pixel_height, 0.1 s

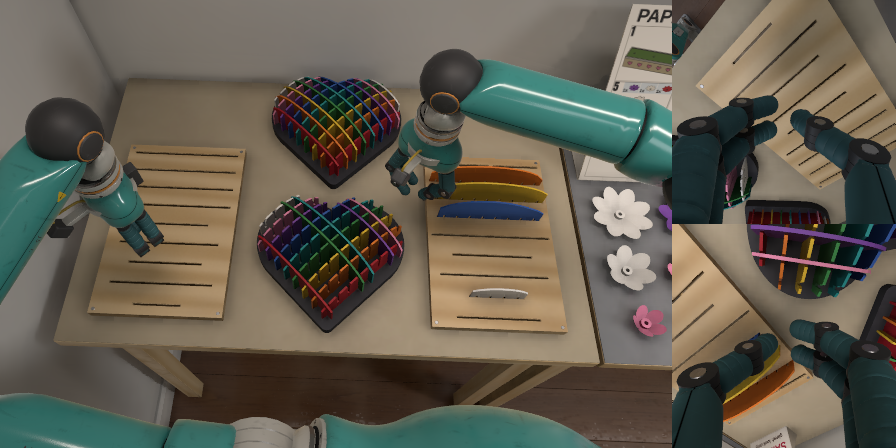R 133 694 426, -2 100 1, -81 -2 59, 9, tips 0 -14 146, 12 13 146, -12 13 146. L -272 677 337, 0 100 1, -68 -1 73, 10, tips 0 14 146, 12 -13 146, -12 -13 147. Base. Camera 819, 1 89 46, 100 -1 0

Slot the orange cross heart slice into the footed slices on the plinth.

R449168125502547500499t500500500i500500500m500500500 L138232141500500500501t500500500i500500500m500500500 B500500500
